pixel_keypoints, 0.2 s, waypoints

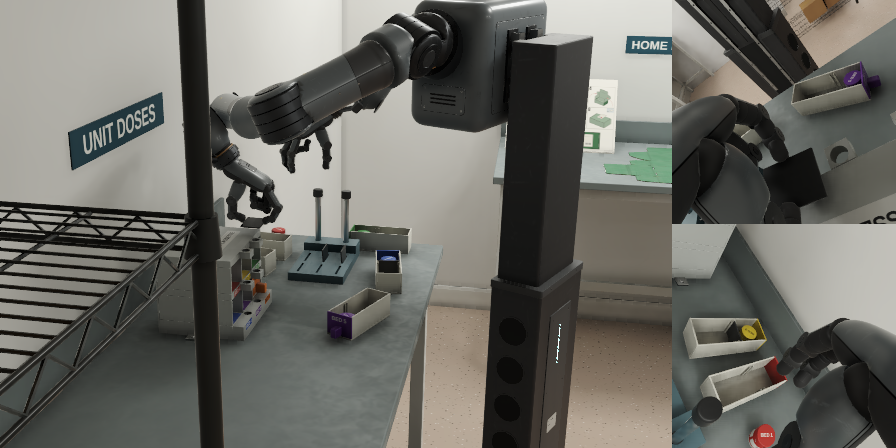R -68 -145 2191, -1 95 33, -95 10 -30, 72, tips 17 3 124, 28 91 125, 6 91 124, -13 40 67. L -170 -4 1871, -1 95 32, -100 -2 5, 22, tips 17 -20 108, 26 -71 110, 6 -44 66, -13 -41 58. Base. Camera 771, 0 -95 -31

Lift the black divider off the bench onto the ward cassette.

R471339500490409500452413499t500500500i500501500m500501500r500500500 L417418502413501501425501502t501496499i500505499m500500500r500500500 B500500500
